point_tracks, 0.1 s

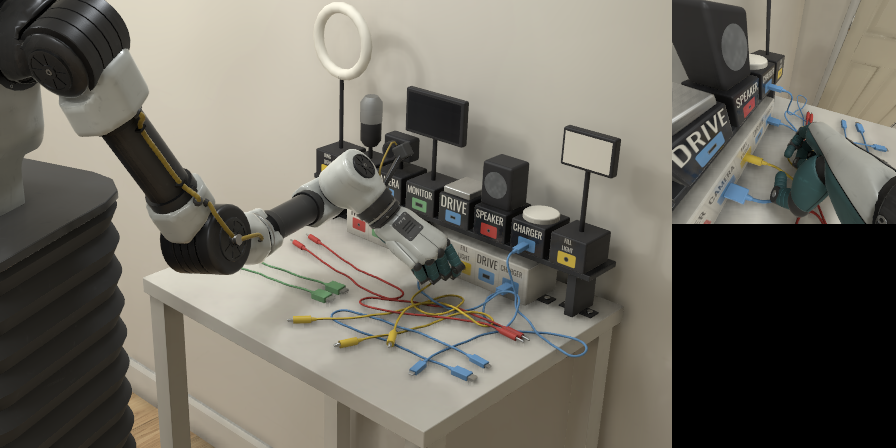R 169 80 1724, 33 68 66, 70 29 -66, 11, tips 17 28 108, 17 66 108, 6 44 73, -10 40 65, -22 39 57. Base. Camera 809, 1 -91 -41
0: (418.3, 222.4, 1.645)
1: (431.8, 269.5, 1.734)
2: (446.6, 275.8, 1.713)
3: (0.017, 0.028, 0.108)
4: (0.017, 0.066, 0.108)
5: (0.006, 0.044, 0.073)
6: (-0.010, 0.040, 0.065)
7: (-0.022, 0.039, 0.057)
base: (0.000, 0.000, 0.000)

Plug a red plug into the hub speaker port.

0: (401.2, 217.2, 1.636)
1: (412.1, 264.1, 1.728)
2: (427.2, 269.3, 1.711)
3: (0.017, 0.029, 0.107)
5: (0.006, 0.043, 0.074)
6: (-0.010, 0.040, 0.066)
7: (-0.021, 0.040, 0.058)
